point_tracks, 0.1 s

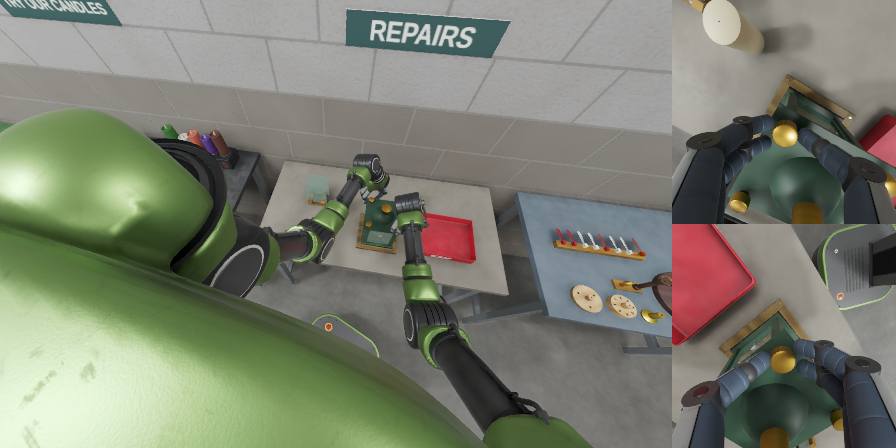R 260 16 920, -6 53 85, -67 61 -43, 23, tips 0 -21 145, 12 18 146, -12 19 146. L 157 -109 988, -8 49 87, 96 -18 19, 24, tips 0 22 145, 12 -19 146, -12 -19 146. Base. Camera 1018, 0 -48 -88
0: (408.2, 210.0, 0.818)
1: (401.2, 223.7, 0.929)
2: (395.5, 230.1, 0.910)
3: (0.000, -0.021, 0.145)
4: (0.012, 0.018, 0.146)
5: (-0.012, 0.019, 0.146)
10: (377.2, 180.3, 0.884)
11: (375.1, 197.5, 0.992)
12: (365.8, 199.0, 0.984)
13: (0.000, 0.022, 0.145)
14: (0.012, -0.019, 0.146)
15: (-0.012, -0.019, 0.146)
base: (0.000, 0.000, 0.000)

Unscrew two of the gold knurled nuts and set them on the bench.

0: (409.4, 210.8, 0.813)
1: (403.8, 226.0, 0.921)
2: (393.7, 227.0, 0.915)
10: (377.2, 180.9, 0.879)
11: (375.5, 199.6, 0.983)
12: (366.2, 195.8, 0.989)
13: (0.000, 0.021, 0.145)
15: (-0.012, -0.020, 0.146)
